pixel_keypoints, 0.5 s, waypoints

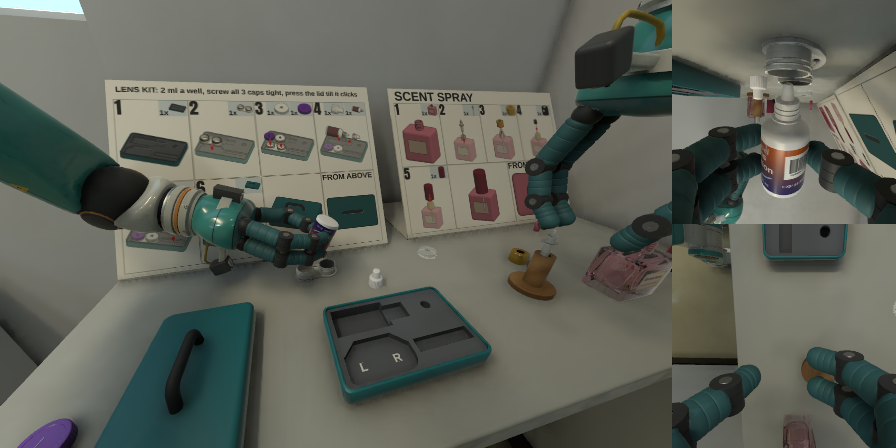R 228 -2 200, 0 90 43, -30 -41 86, 32, tips 0 -25 145, 12 24 147, -12 24 147. L -28 17 310, 96 20 22, -11 -43 89, 26, tips 0 22 145, 12 -21 146, -12 -21 146. Base. Head -14 26. Camera 216, 0 -90 -44

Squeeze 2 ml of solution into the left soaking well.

R840252500798518489716479509t500499500i500500500m500500500 L388491500479509480480526522t500487496i500509497m500510497 B500500500 E498495
